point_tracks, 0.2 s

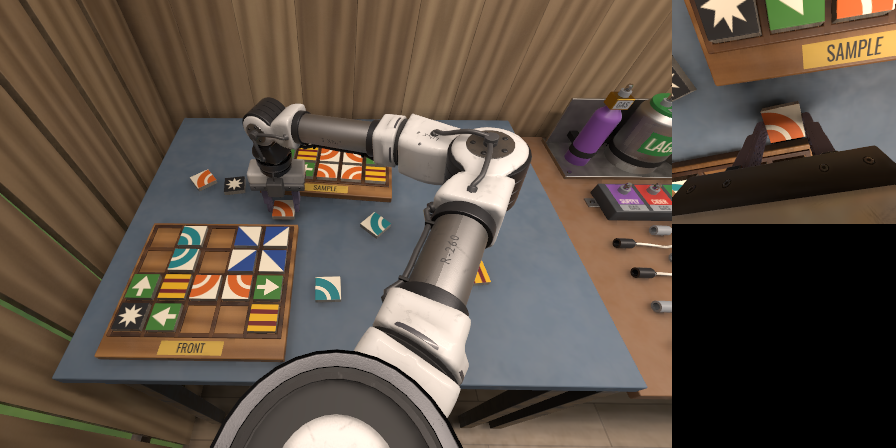R -120 -42 747, 0 61 80, 100 1 -1, 49. Base. Head 0 52. Camera 594, 0 -62 -79
0: (274.9, 165.5, 0.652)
1: (267.5, 204.6, 0.748)
2: (297.8, 204.7, 0.747)
base: (0.000, 0.000, 0.000)
head: (0.001, 0.907)

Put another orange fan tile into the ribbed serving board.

0: (268.6, 161.0, 0.624)
1: (264.1, 202.2, 0.720)
2: (291.1, 202.3, 0.720)
